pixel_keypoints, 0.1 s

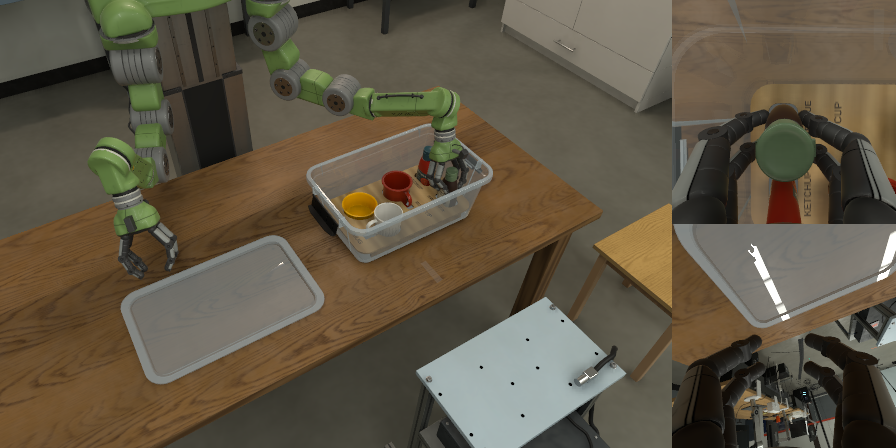R -406 94 1228, 25 91 33, 96 -26 0, 47, tips 19 -32 146, 18 31 147, -18 31 147, -18 -31 147. L 334 -113 1625, 16 87 47, -88 34 -33, 30, tips 19 22 146, 18 -23 146, -18 -23 146, -18 23 146. Base. Camera 1939, 0 -69 -72

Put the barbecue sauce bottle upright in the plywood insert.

R297499505304576508330565509t500500500i500500500m500500501r500500500 L608386501603447500618438501t500501500i500499500m500499500r500501500 B500500500
